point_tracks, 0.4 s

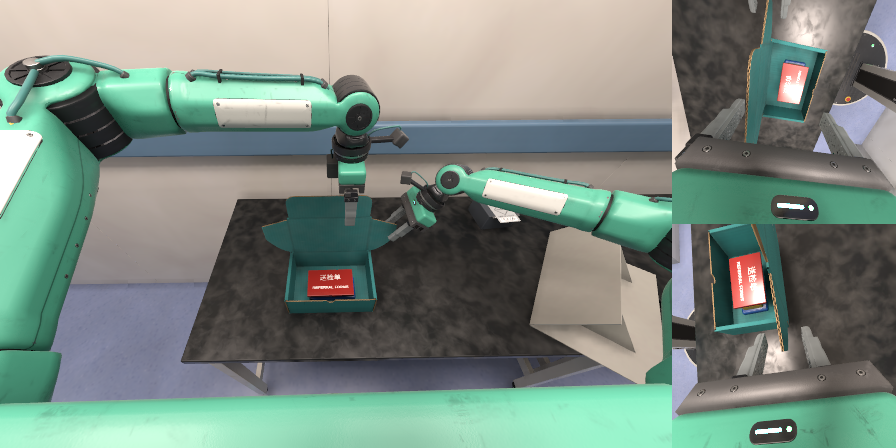R 157 15 704, -57 57 59, -4 -74 67, 45. L 27 -48 550, 0 66 75, 3 75 -66, 100. Base. Head -1 49. Camera 728, 0 -66 -75
0: (424.0, 201.9, 0.633)
1: (392.9, 237.2, 0.682)
2: (388.4, 219.7, 0.726)
10: (349.8, 153.5, 0.460)
11: (349.1, 221.3, 0.510)
12: (345.8, 183.4, 0.590)
base: (0.000, 0.000, 0.000)
head: (-0.026, 0.851)

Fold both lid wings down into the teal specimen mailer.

0: (423.9, 201.9, 0.633)
1: (392.8, 237.2, 0.682)
2: (388.3, 219.7, 0.726)
10: (351.1, 164.5, 0.503)
11: (350.4, 226.0, 0.553)
12: (347.1, 190.0, 0.633)
